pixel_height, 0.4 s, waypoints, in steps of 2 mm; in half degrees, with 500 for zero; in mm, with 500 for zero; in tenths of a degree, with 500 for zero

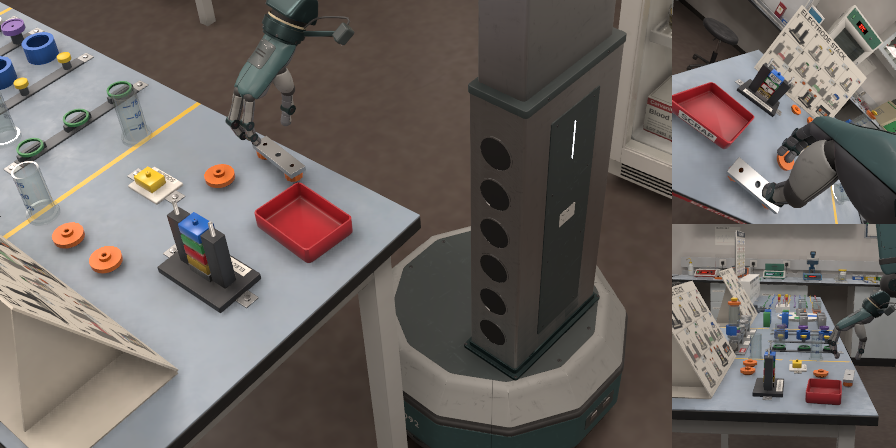R -190 881 1139, 0 100 0, -79 -1 -61, 44, tips 15 18 124, 21 76 126, 4 76 125. Base. Camera 1826, -7 69 72, 99 10 0

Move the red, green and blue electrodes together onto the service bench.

R246114504500493500501t500500500i500500500m500500500 B500500500
